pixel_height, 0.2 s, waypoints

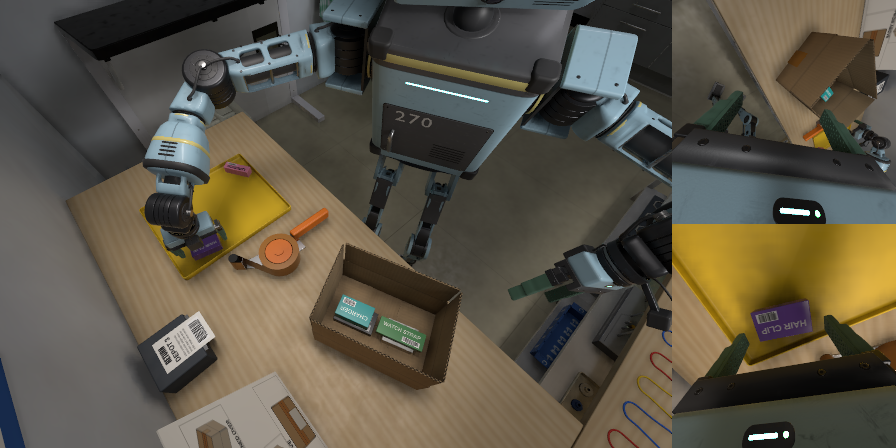R -362 733 379, -7 99 13, 88 0 48, 106. L 371 537 176, -47 88 -6, -88 -47 -11, 108. Base. Camera 782, 0 85 52, 100 0 0

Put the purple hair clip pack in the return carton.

R205247028500500500500 L535293245 B500500500
